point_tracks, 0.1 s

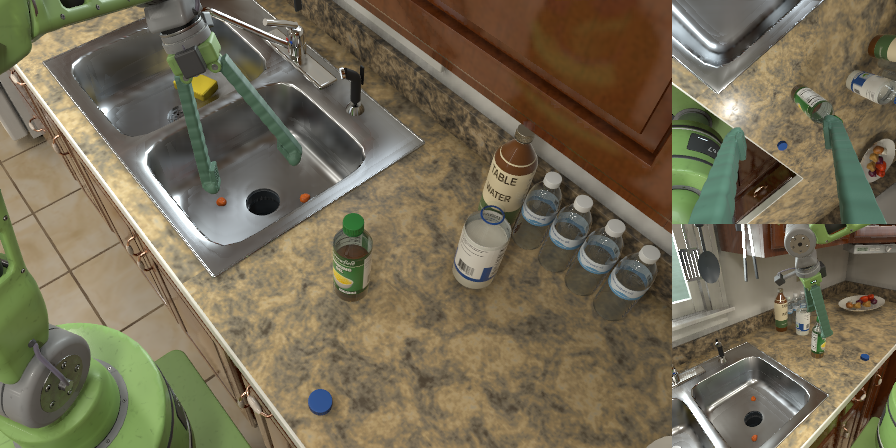R -135 -91 994, 34 76 56, 94 -31 -14, 120. Camera 1050, 0 -58 -82
0: (218.7, 102.4, 0.927)
1: (212.0, 180.9, 1.004)
2: (291.7, 152.6, 0.984)

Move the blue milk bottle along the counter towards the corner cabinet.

0: (247.6, 113.4, 0.902)
1: (234.9, 182.6, 0.997)
2: (316.7, 170.1, 0.959)
